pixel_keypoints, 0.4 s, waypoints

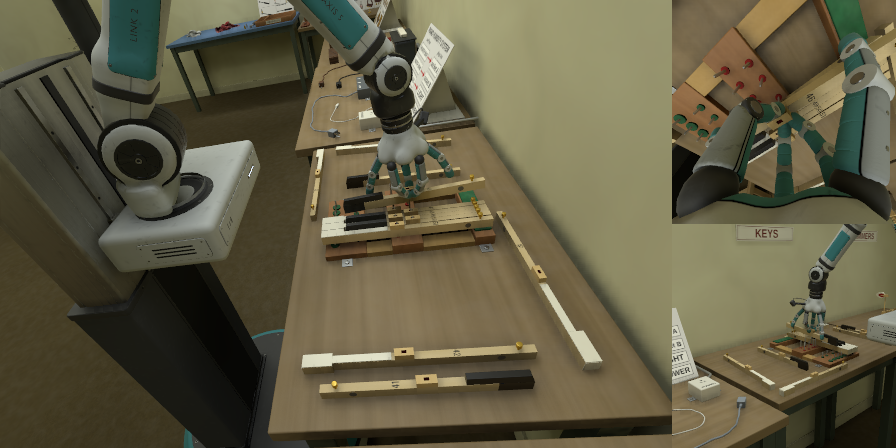R 162 -76 766, 29 75 60, -4 64 -77, 7, tips 0 -12 146, 89 -29 145, 6 10 146, -6 10 146, -89 -29 145. Base. Camera 537, -17 -77 -61

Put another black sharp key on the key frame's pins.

R561383510571446514574460503t500531476i500500500m488475480r511475481l500500500 B500500500
